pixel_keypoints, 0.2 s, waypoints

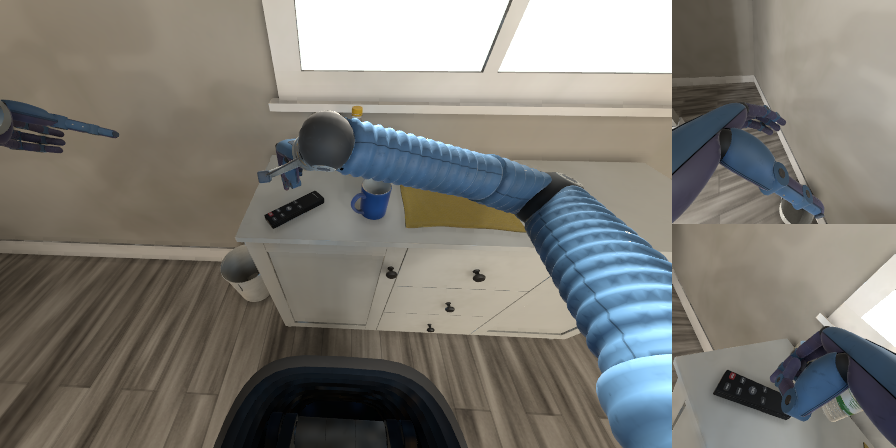R -121 -93 550, -24 51 82, -43 -82 39, 0, tips 22 47 90, 15 42 143, 6 34 81, -8 32 71. L -506 -177 448, 16 -11 98, 99 1 -16, 116, tips 15 27 139, 23 -111 142, 6 -111 142, -11 -111 137. Camera 1263, 0 -68 -74

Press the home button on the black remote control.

R444396516447455519443445517t500500500i500501500m500500500r500500500 L148333501276364500221369500
